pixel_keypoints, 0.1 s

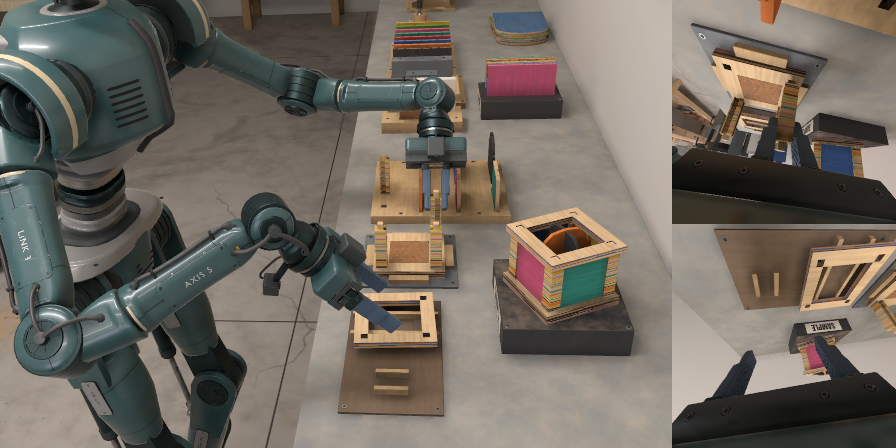R 65 108 1040, 72 54 43, -13 -50 85, 82. L 183 -37 1372, -2 97 -22, 99 0 -12, 19. Base. Camera 758, -6 -86 -51

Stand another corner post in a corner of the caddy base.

R483548500 L598379502604472503593472501
